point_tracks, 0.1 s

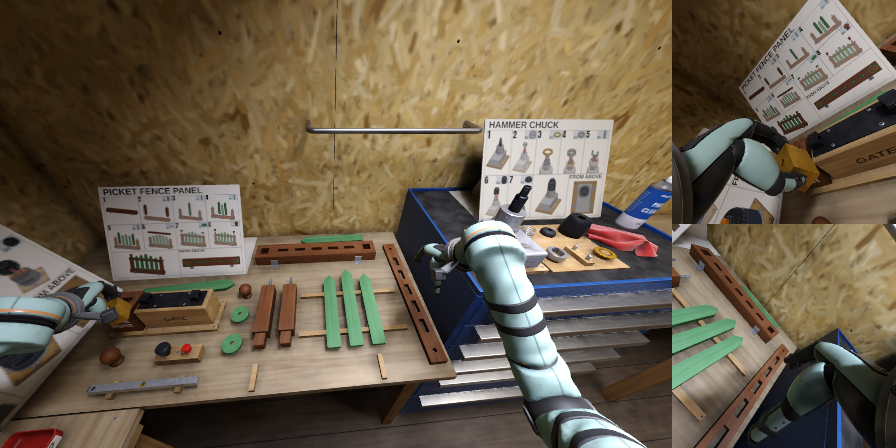R 220 122 546, -2 79 61, -16 -60 78, 81, tips 13 -10 103, 18 89 104, 3 90 105. L -489 186 491, -12 67 73, 47 69 -55, 29, tips 14 -19 105, 20 -60 106, 6 -61 105. Base. Camera 613, 2 -79 -61
0: (440.3, 235.7, 0.473)
1: (435.7, 290.3, 0.507)
2: (416.0, 258.0, 0.586)
3: (0.013, -0.010, 0.103)
4: (0.018, 0.089, 0.104)
5: (0.003, 0.090, 0.105)
10: (70.6, 281.5, 0.403)
11: (110.7, 318.1, 0.477)
12: (112.6, 297.8, 0.505)
13: (0.014, -0.019, 0.105)
14: (0.020, -0.060, 0.106)
15: (0.006, -0.061, 0.105)
base: (0.000, 0.000, 0.000)

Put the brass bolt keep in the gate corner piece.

0: (440.6, 235.6, 0.473)
1: (435.9, 290.2, 0.507)
2: (416.1, 257.9, 0.585)
10: (74.8, 271.7, 0.415)
11: (111.8, 306.3, 0.493)
12: (107.4, 295.0, 0.507)
13: (0.014, -0.036, 0.101)
14: (0.019, -0.050, 0.103)
15: (0.005, -0.055, 0.103)
